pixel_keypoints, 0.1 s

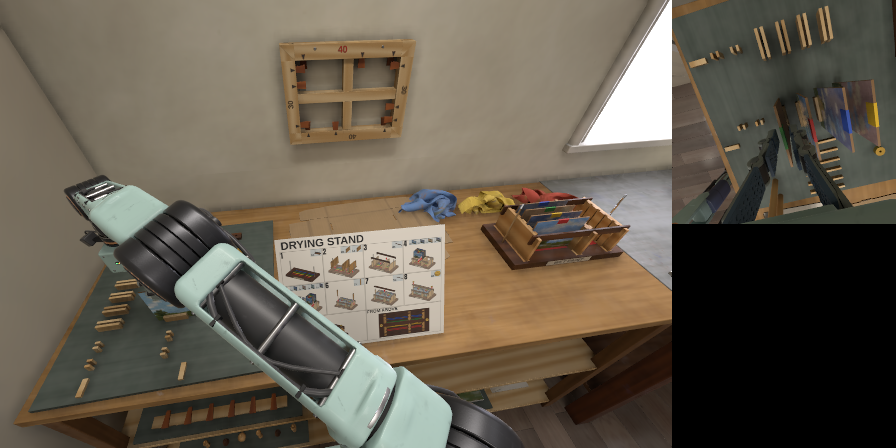R -442 160 719, 0 75 67, -17 -66 73, 20. Base. Camera 746, 0 -75 -67

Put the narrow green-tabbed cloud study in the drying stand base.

R300547502
